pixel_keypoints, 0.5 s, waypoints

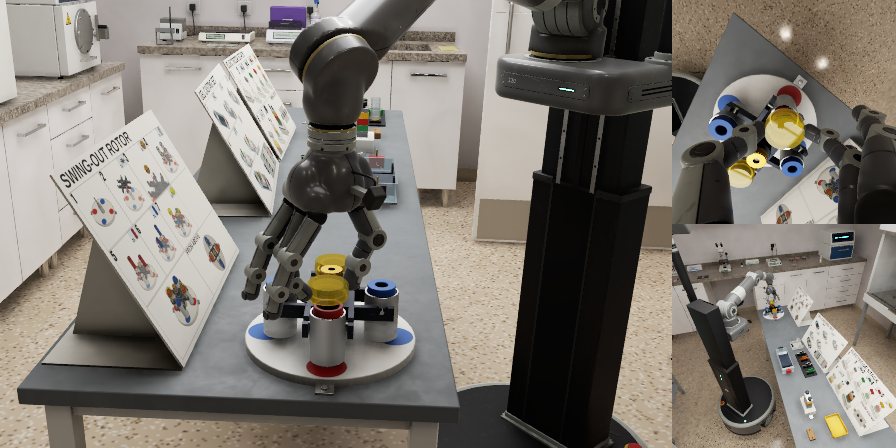R -10 73 957, -3 94 33, -86 15 -49, 47, tips 0 -35 175, 30 95 176, 0 35 177, -30 96 176. Base. Camera 519, 2 -94 -34

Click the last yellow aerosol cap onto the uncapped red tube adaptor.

R489415501504544497470554505t500532488i500500500m500453478r500500500 B500500500
